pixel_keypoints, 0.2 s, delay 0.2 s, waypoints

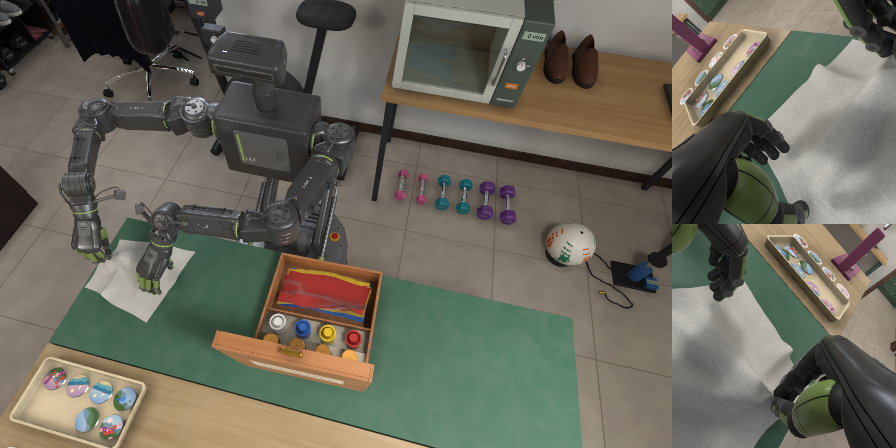R -667 89 1176, -2 55 83, 6 83 -55, 0, tips 14 41 123, 17 54 125, 4 54 125, -13 47 122, -28 49 110. L -507 149 1162, 0 52 86, 58 -70 42, 55, tips 15 -12 124, 21 -82 125, 4 -82 125, -12 -83 122, -28 -85 109. Base. Camera 1864, 1 -54 -84

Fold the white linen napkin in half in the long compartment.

R252511497273539497271548497t505529485i503482492m501491495r500500500l500500500 L309547502336560502313592497t500500500i500500500m500500500r500501500l500500500 B500500500
